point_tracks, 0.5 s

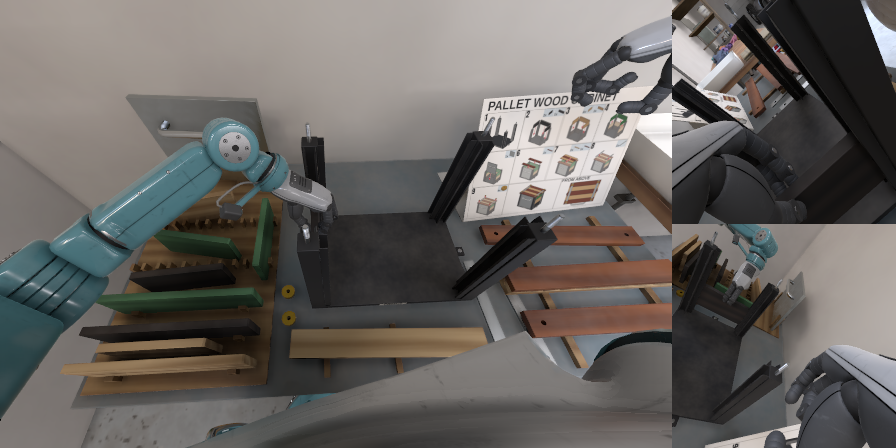R 398 -172 378, 0 56 83, -91 -34 23, 19, tips 17 23 106, 17 71 107, 6 44 74. L -43 6 507, 2 58 82, -100 4 -1, 9, tips 15 -35 124, 24 -59 125, 7 -59 125. Base. Head -16 56. Camera 554, 0 -57 -82
0: (690.8, 9.1, 0.279)
1: (612.5, 113.0, 0.373)
2: (582.5, 106.8, 0.382)
3: (0.017, 0.023, 0.106)
4: (0.017, 0.071, 0.107)
5: (0.006, 0.044, 0.074)
10: (307.5, 184.6, 0.409)
11: (306.7, 226.2, 0.507)
12: (320.8, 225.6, 0.508)
13: (0.015, -0.035, 0.124)
14: (0.024, -0.059, 0.125)
15: (0.007, -0.059, 0.125)
base: (0.000, 0.000, 0.000)
head: (-0.276, 0.969)

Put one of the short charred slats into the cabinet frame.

0: (690.5, 9.2, 0.279)
1: (612.5, 113.1, 0.373)
2: (582.2, 106.9, 0.382)
3: (0.016, 0.023, 0.106)
4: (0.017, 0.071, 0.108)
10: (309.9, 202.9, 0.447)
11: (310.7, 238.1, 0.546)
12: (319.8, 237.8, 0.546)
13: (0.017, -0.051, 0.118)
14: (0.023, -0.050, 0.122)
15: (0.006, -0.052, 0.122)
head: (-0.274, 0.969)
